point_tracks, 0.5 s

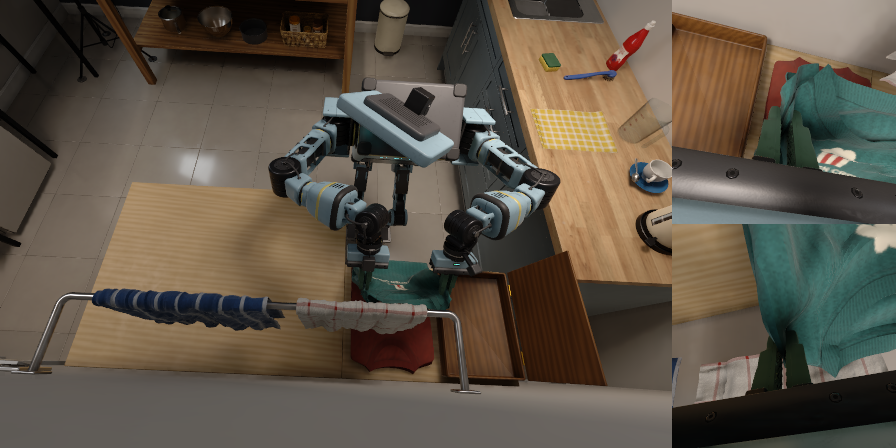R 80 173 887, -6 89 46, 100 6 2, 6. L 314 191 891, -6 88 46, -100 -6 -1, 8. Base. Camera 1131, 4 -42 -91
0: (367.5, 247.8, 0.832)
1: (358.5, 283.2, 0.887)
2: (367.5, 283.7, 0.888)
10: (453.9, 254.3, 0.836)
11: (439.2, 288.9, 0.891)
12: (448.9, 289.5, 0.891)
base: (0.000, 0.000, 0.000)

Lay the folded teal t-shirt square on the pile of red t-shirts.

0: (367.6, 248.3, 0.834)
1: (358.8, 283.7, 0.888)
2: (367.4, 284.2, 0.889)
10: (453.5, 254.8, 0.838)
11: (439.6, 289.5, 0.893)
12: (448.1, 289.9, 0.893)
